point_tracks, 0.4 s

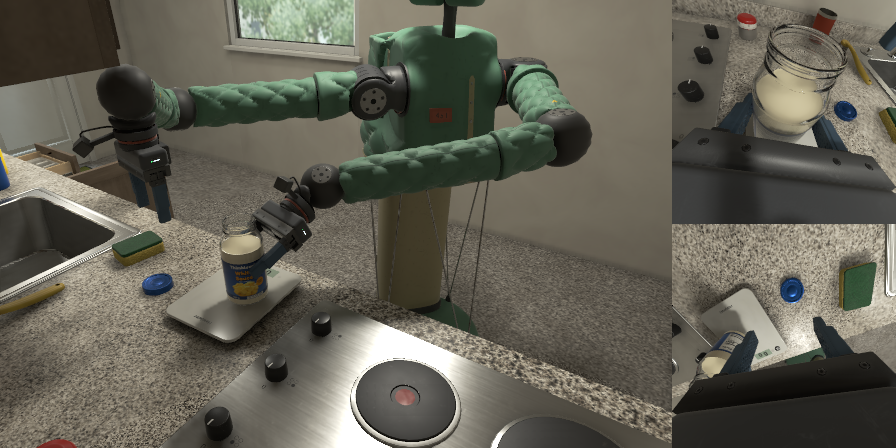R -336 -30 840, 1 88 48, -70 -34 63, 78. L -166 66 824, -68 67 -31, -66 -35 67, 75. Camera 556, -2 -88 -48
0: (138.0, 143.8, 0.782)
1: (164.5, 215.4, 0.809)
2: (140.6, 198.4, 0.871)
10: (289.9, 215.3, 0.861)
11: (229.5, 249.2, 0.856)
12: (257.2, 270.7, 0.792)

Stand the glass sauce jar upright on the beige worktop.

0: (180.0, 132.0, 0.741)
1: (205.6, 208.0, 0.768)
2: (178.9, 190.1, 0.831)
10: (290.4, 214.3, 0.861)
11: (231.3, 249.2, 0.852)
12: (256.1, 268.3, 0.795)
